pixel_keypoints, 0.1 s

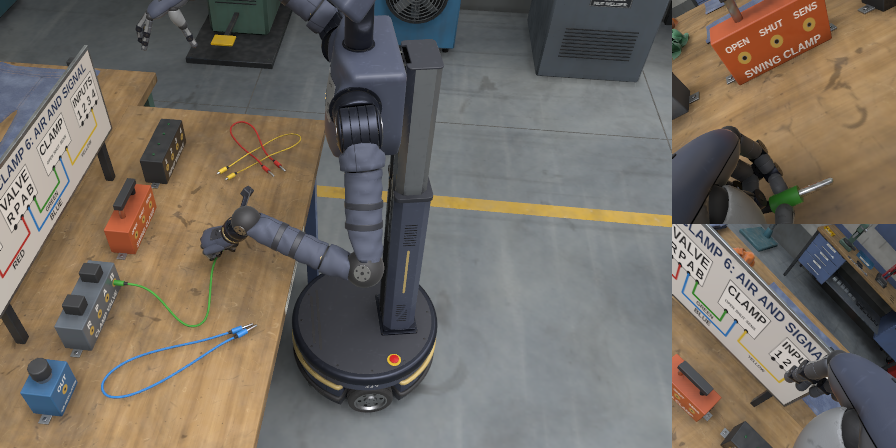R -403 -435 1594, 0 70 72, -100 6 -5, 96, tips 15 -12 123, 21 106 124, 4 106 125, -13 107 122, -28 104 102. L -310 72 1802, 6 51 86, 99 5 -10, 0, tips 17 -35 105, 19 -57 107, 6 -43 67, -10 -40 60, -21 -39 54. Base. Camera 1366, 0 -70 -72

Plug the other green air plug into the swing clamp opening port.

R324160500 L370497492385529494381530493t502484491i503516490m500500497r500499497l500499498 B500500500
